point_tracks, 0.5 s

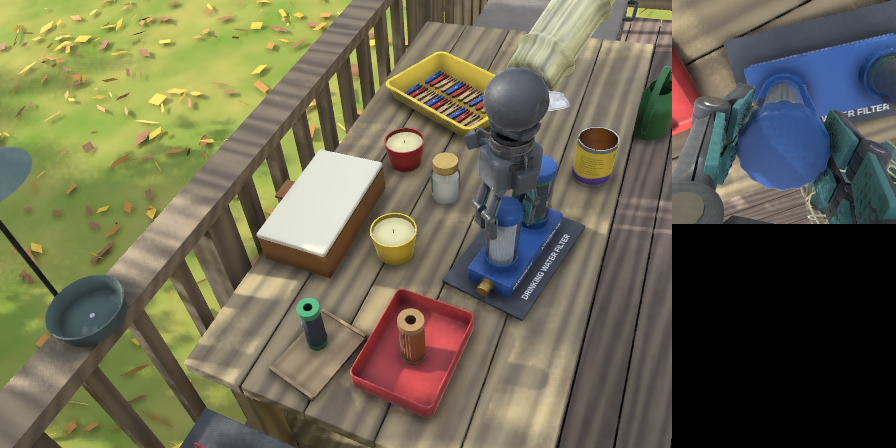R 280 -13 977, 14 69 71, 92 -36 17, 56. Base. Camera 889, -14 -69 -71
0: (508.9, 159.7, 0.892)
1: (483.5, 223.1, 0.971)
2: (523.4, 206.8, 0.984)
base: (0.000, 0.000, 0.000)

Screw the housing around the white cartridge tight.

0: (508.8, 160.4, 0.891)
1: (484.9, 206.4, 0.997)
2: (522.8, 224.5, 0.958)
